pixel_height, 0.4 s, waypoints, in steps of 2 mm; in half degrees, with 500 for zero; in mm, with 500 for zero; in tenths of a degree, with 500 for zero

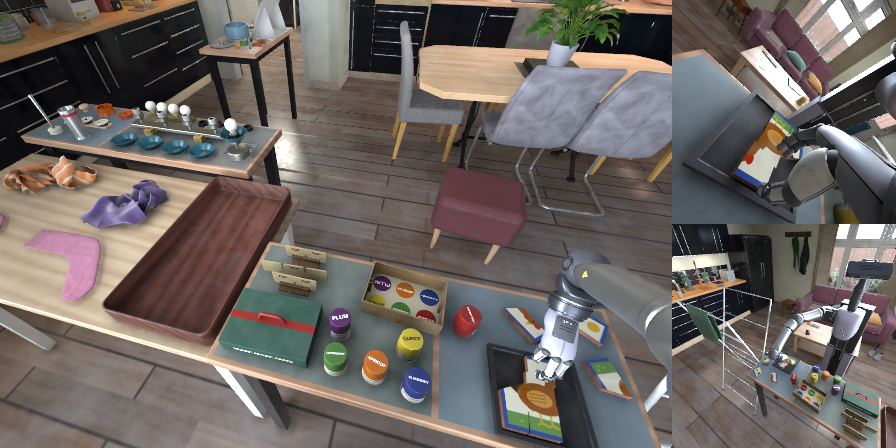R 411 607 218, 0 100 0, -46 0 -89, 44, tips 13 11 105, 20 68 106, 6 68 105, -8 34 55. Base. Camera 1511, 0 71 70, 100 0 0

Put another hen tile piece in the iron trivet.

R558360453500460501518t500490500i500509500m500510500r500500500
